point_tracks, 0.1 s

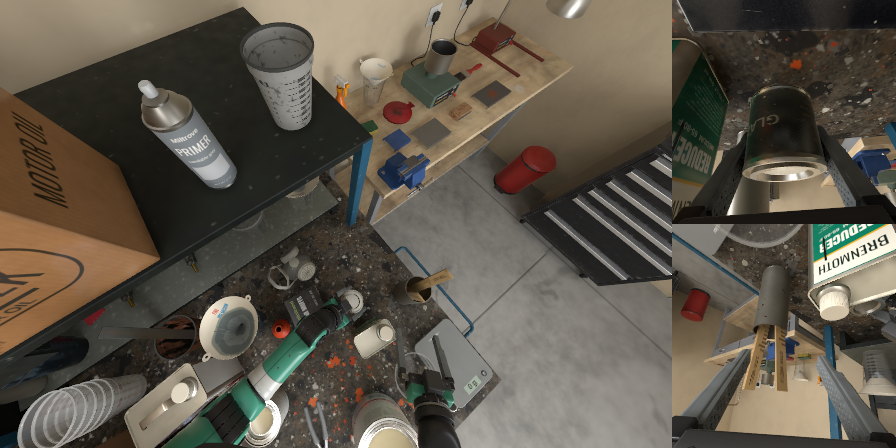R 201 282 554, 13 -47 87, -98 -16 6, 80. L 67 255 762, 53 -4 85, -55 -78 30, 71. Base. Head 10 69. Camera 893, 0 -36 -93
0: (427.4, 391.5, 0.449)
1: (436.8, 340.9, 0.551)
2: (396.1, 333.0, 0.558)
10: (336.1, 311.4, 0.661)
11: (347.0, 286.5, 0.776)
12: (362.5, 310.0, 0.748)
base: (0.000, 0.000, 0.000)
head: (0.174, 1.200)

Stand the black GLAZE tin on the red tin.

0: (427.6, 391.6, 0.449)
1: (437.1, 341.0, 0.551)
2: (396.4, 333.1, 0.558)
10: (337.3, 307.5, 0.615)
11: (348.1, 279.9, 0.726)
12: (365.4, 299.9, 0.704)
